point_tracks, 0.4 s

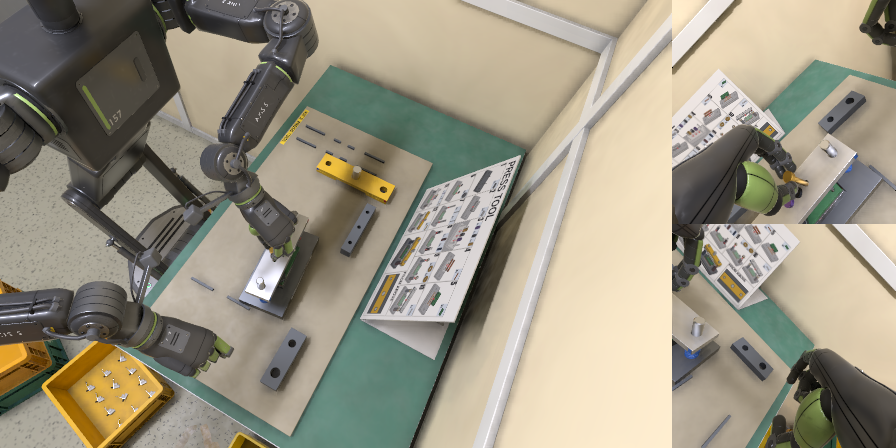R -243 227 757, -7 47 88, 96 26 -7, 26, tips 16 19 107, 17 75 108, 6 44 74, -10 40 66, -21 39 59. L -131 52 866, -5 46 89, -79 -56 25, 8, tips 15 -34 124, 24 -57 126, 7 -57 126, -10 -43 55, -22 -42 50. Base. Camera 972, 7 -46 -88
0: (185.4, 332.1, 0.651)
1: (190.0, 343.9, 0.759)
2: (213.8, 351.1, 0.756)
3: (0.016, 0.019, 0.107)
4: (0.017, 0.075, 0.108)
5: (0.006, 0.044, 0.074)
6: (-0.010, 0.040, 0.066)
7: (-0.021, 0.039, 0.059)
10: (266.6, 220.9, 0.759)
11: (267.0, 244.0, 0.869)
12: (277.2, 251.7, 0.862)
13: (0.015, -0.034, 0.124)
14: (0.024, -0.057, 0.126)
15: (0.007, -0.057, 0.126)
16: (-0.010, -0.043, 0.055)
17: (-0.022, -0.042, 0.050)
base: (0.000, 0.000, 0.000)

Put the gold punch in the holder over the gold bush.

0: (185.4, 332.0, 0.651)
1: (190.0, 343.9, 0.759)
2: (213.7, 351.0, 0.756)
4: (0.016, 0.076, 0.107)
6: (-0.010, 0.040, 0.065)
10: (266.5, 222.8, 0.766)
11: (268.3, 246.5, 0.875)
12: (275.5, 251.9, 0.870)
13: (0.018, -0.043, 0.122)
14: (0.023, -0.051, 0.124)
15: (0.007, -0.053, 0.124)
16: (-0.010, -0.043, 0.056)
17: (-0.021, -0.041, 0.051)
